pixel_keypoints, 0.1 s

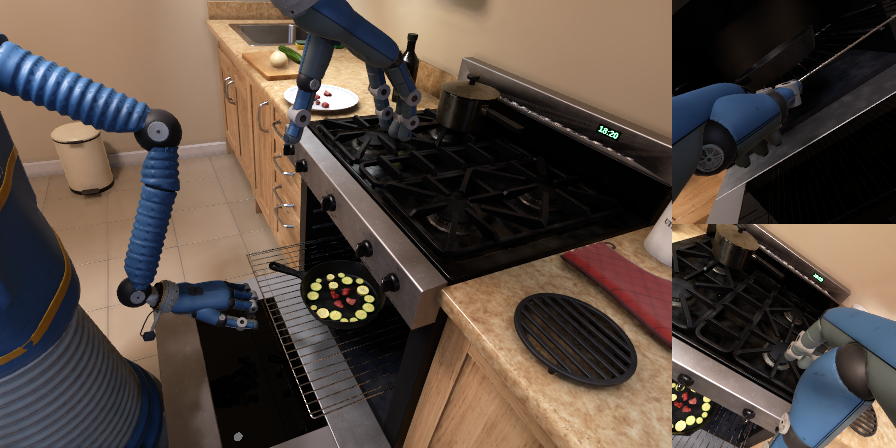R 15 -169 701, -7 81 59, 91 -18 37, 154, tips 26 -17 196, 37 167 199, 7 168 200, -22 168 194. L -320 317 1247, 23 69 69, -88 45 -15, 0, tips 106 -152 127, 40 -123 164, 9 -128 174, -23 -119 166. Camera 1425, 7 -81 -59

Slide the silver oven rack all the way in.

R514243500460360500551346500 L385617508399651507405646507t500499500i501493503m500493503r499494503
